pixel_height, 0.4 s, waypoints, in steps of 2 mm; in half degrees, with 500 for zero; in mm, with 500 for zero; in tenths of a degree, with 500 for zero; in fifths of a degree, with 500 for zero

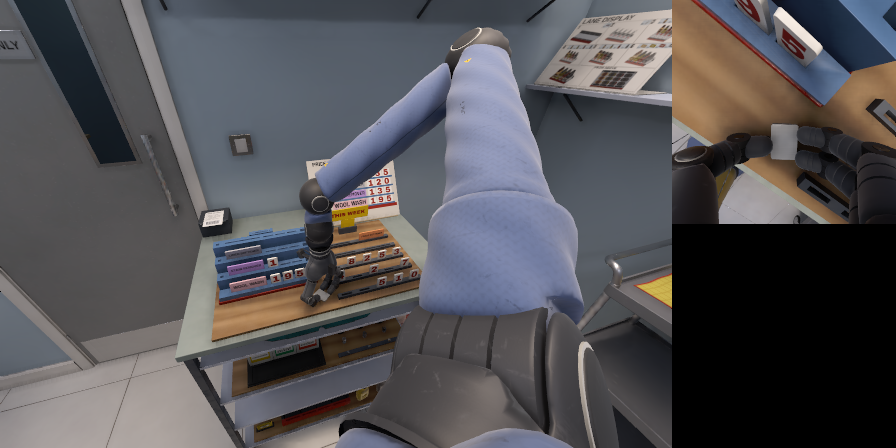R -46 651 562, 0 100 -1, 60 1 80, 26, tips 0 -25 158, 15 24 160, -15 24 159. Base. Head -51 33. Camera 1516, 0 55 83, 100 0 0

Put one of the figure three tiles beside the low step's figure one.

R321293434500500500497t500501500i500498500m500499500
